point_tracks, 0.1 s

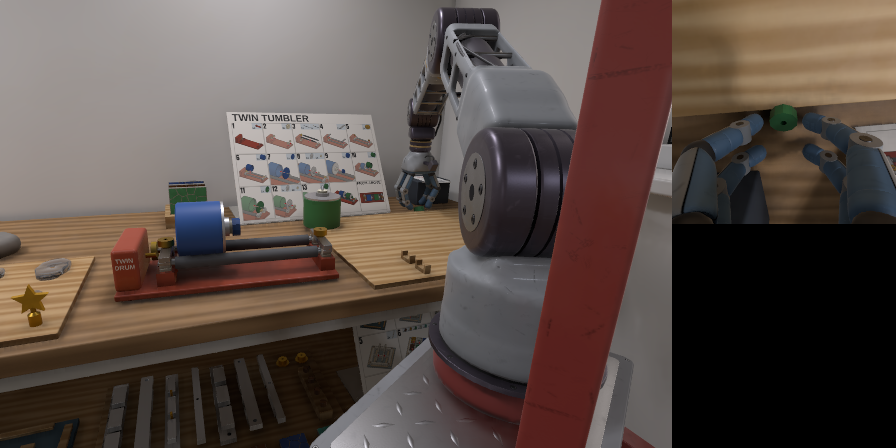R 231 -61 1159, -1 95 32, -95 9 -29, 39, tips 19 -28 147, 18 27 147, -18 28 146, -18 -28 146. Base. Camera 290, 3 -96 -28
0: (418.3, 160.4, 1.120)
1: (424.2, 201.1, 1.167)
2: (405.8, 202.6, 1.150)
3: (0.019, -0.028, 0.147)
4: (0.018, 0.027, 0.147)
5: (-0.018, 0.028, 0.146)
6: (-0.018, -0.028, 0.146)
base: (0.000, 0.000, 0.000)

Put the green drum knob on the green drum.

0: (418.1, 162.1, 1.122)
1: (424.0, 202.7, 1.169)
2: (405.7, 204.2, 1.152)
4: (0.018, 0.028, 0.147)
5: (-0.018, 0.028, 0.147)
6: (-0.018, -0.028, 0.147)
